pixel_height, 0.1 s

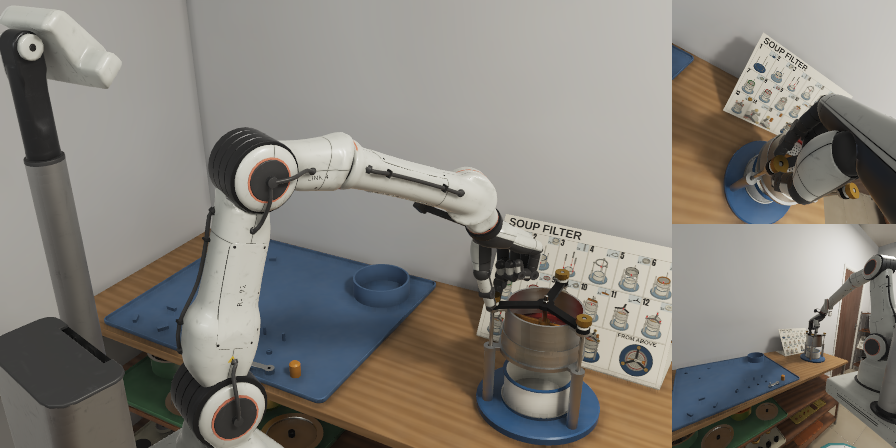R 280 764 1277, 0 100 -1, 70 1 71, 9, tips 15 43 177, 28 84 178, 9 63 99, -14 59 88, -31 58 80. Base. Camera 1036, -2 42 91, 100 4 0

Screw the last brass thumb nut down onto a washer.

R494293272500500500491t510513496i496487496m500500499r500500499l501500499 B500500500
